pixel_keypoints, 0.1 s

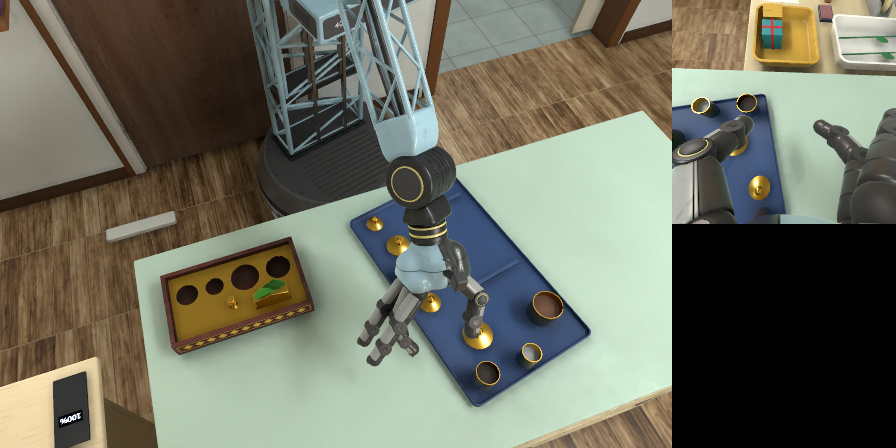R 177 187 832, 17 94 31, -96 23 -15, 83, tips 0 -54 176, 30 125 157, 0 52 178, -30 125 157. Camera 948, -3 -53 -85

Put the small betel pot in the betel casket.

R628583491663669488607693488t500500500i500499500m500500500r500501499
